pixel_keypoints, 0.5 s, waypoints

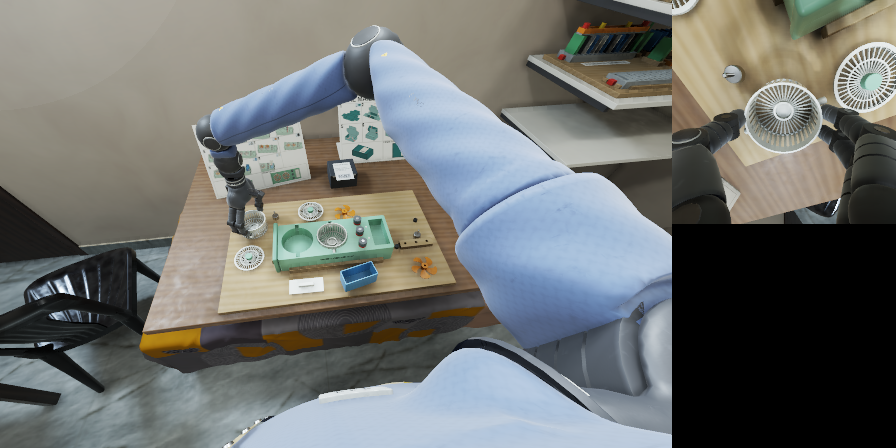R -312 -17 947, 0 64 77, -33 72 -60, 94, tips 0 -61 177, 15 55 178, -15 56 178. Base. Head -18 50. Camera 1588, 0 -64 -77

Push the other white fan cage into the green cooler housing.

R403444460420467460405496468t500516499i500485499m500484499 B500500500 E499500
